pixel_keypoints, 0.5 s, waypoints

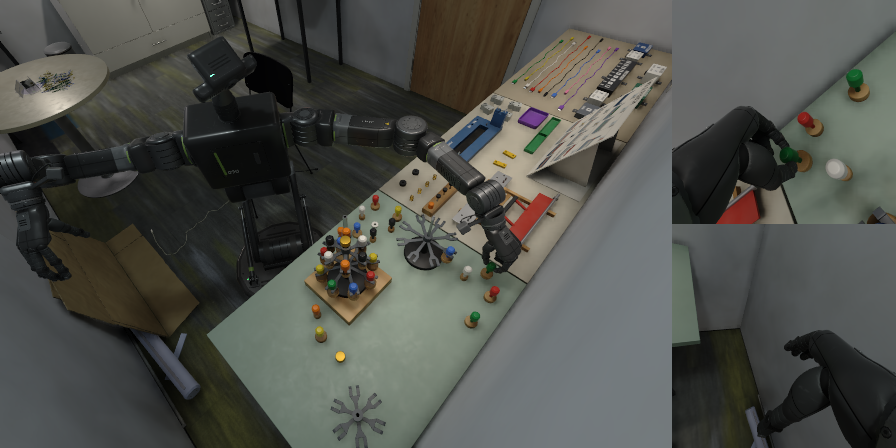R -635 73 787, 26 58 78, 5 80 -60, 96, tips 15 -12 123, 21 106 124, 4 106 125, -13 107 122, -28 104 102. L 447 118 927, 6 60 80, -62 -61 50, 8, tips 15 -31 124, 15 -64 125, 7 -43 71, -10 -40 62, -21 -40 56. Base. Camera 913, -6 -60 -80

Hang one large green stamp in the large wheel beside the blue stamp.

R191502500250515500229576500t500500500 L633532462618565462625570470t501489497i501511497m500500496r500500496l500500497 B500500500
